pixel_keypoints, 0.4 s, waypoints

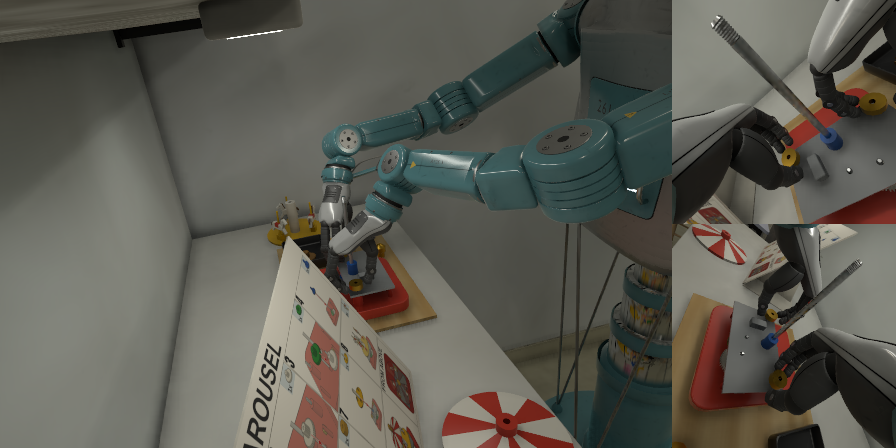R 11 54 934, 13 88 45, -39 46 -80, 30, tips 15 24 124, 24 69 125, 6 69 125. L 35 103 821, 13 89 44, 94 -25 23, 31, tips 15 -24 124, 24 -70 125, 6 -69 125. Base. Camera 1338, -13 -89 -44

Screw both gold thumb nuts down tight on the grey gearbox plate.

R496458499506527503503548493t500500500i500501500m500501500 L511496502530575509506593491t500500499i500500500m500501500 B500500500
